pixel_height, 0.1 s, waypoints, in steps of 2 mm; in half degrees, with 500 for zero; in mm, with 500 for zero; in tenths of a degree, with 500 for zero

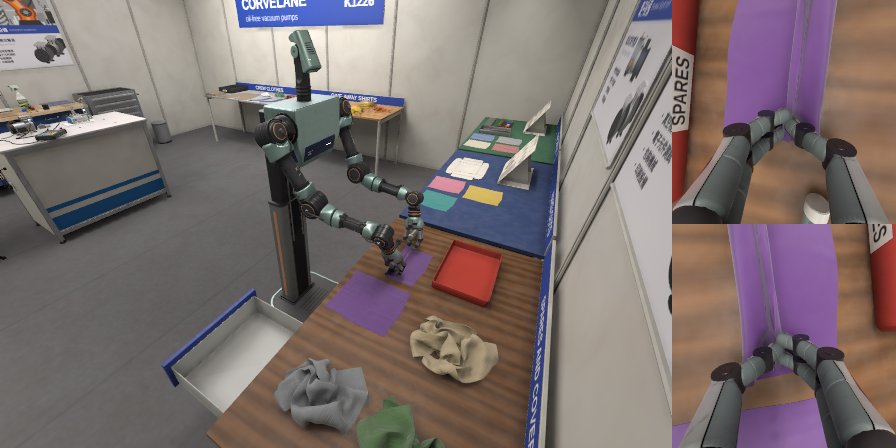R 257 888 985, 36 92 17, 78 -20 -59, 0, tips 0 -9 145, 12 0 146, -12 0 146. L 360 887 1152, 0 92 -40, -86 21 47, 0, tips 0 9 146, 12 -1 147, -12 -2 147. Base. Camera 1716, -1 55 84, 100 2 0

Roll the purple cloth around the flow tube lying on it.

R397270411498501498500t500512494i500491495m500492496 L412246412499499497501t500487494i500510495m500512495 B500501500
